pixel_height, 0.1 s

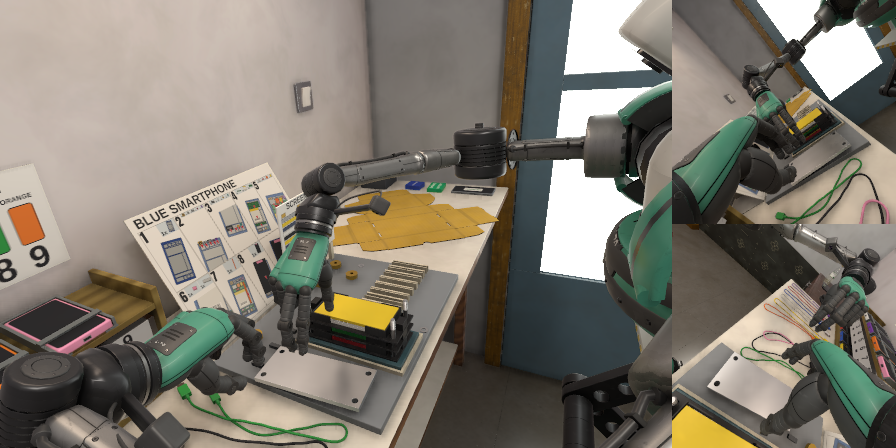R -68 373 509, 0 100 -1, -42 -1 -91, 92, tips 15 -7 124, 24 100 126, 7 100 125, -10 40 66, -21 39 59. L -142 338 381, 23 86 44, -43 50 -75, 17, tips 15 -31 125, 23 -63 125, 6 -63 125, -10 -41 66, -21 -39 59. Base. Camera 494, -3 38 92, 100 9 0

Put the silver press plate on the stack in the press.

R311349076501499501499t500500500i500500500m500500500r500500500l501500499 L244367155500500500501t500500500i500500500m500501500r500501499l500500500 B500500500
